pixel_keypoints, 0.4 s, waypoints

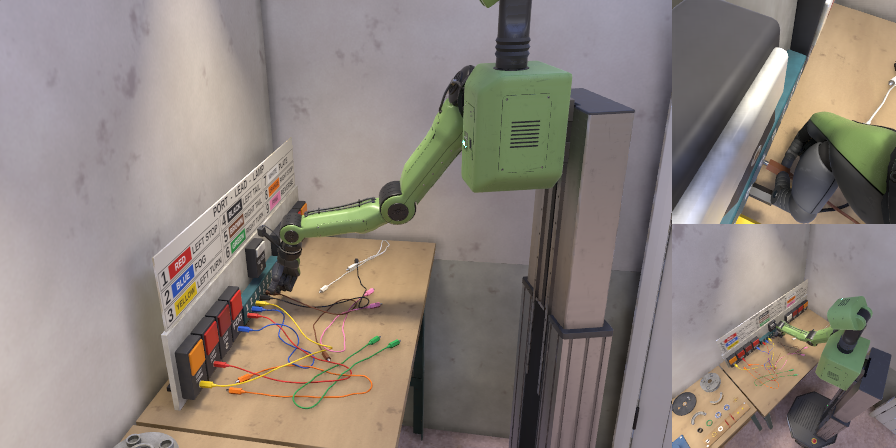R -175 202 1706, -36 93 -5, 22 13 97, 1, tips 18 34 107, 19 55 109, 7 45 62, -10 44 56. Base. Camera 877, -4 -92 -39

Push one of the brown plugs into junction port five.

R451545501434605503435605498t503521486i505480484m500500500r500500499 B500500500
